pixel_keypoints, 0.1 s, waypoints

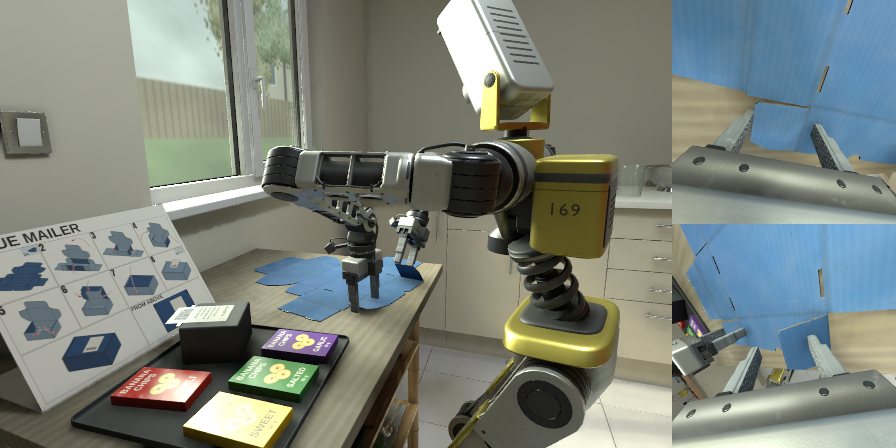R 193 113 1152, -32 90 -29, 52 42 75, 65. L 73 190 1005, 8 97 25, 61 -24 76, 79. Base. Camera 403, -3 -98 -20

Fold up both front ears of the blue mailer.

R577513504559557497570576495 L525541501538599498518620504 B500500500
